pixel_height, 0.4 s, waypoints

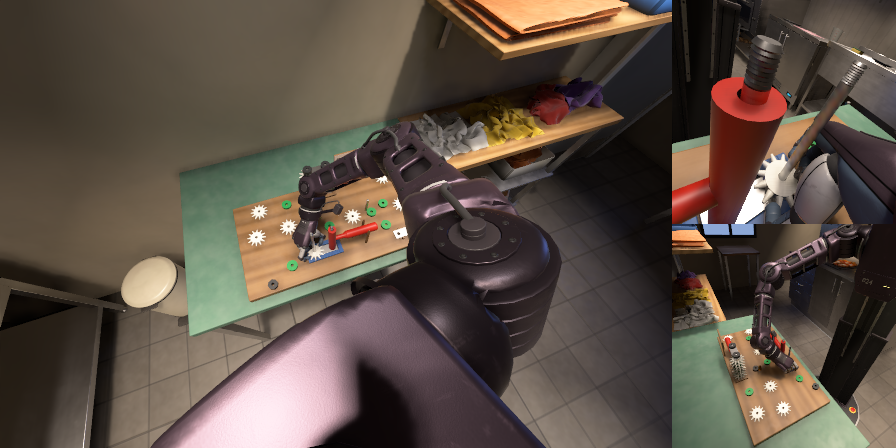R -63 678 271, 26 95 -19, -60 0 -80, 32, tips 12 9 92, 13 70 92, 5 36 62, -8 34 55, -18 33 50. Base. Head -39 62. Camera 711, 0 88 47, 100 0 0

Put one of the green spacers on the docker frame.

R314250040500500500501t500500500i500500500m500500500r500500500l500500500 B500500500
